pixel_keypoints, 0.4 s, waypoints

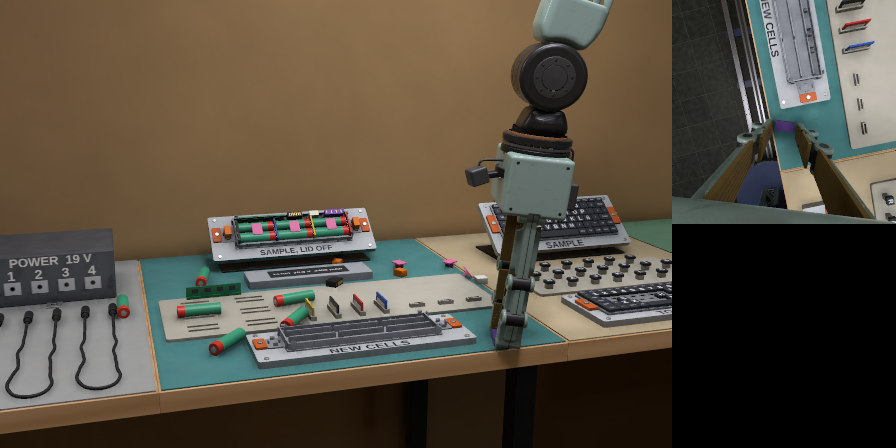R 236 136 1091, -10 96 24, 5 -24 97, 47. Base. Camera 421, 0 -97 -24

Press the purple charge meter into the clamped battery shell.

R682521500671655507666635493 B500500500
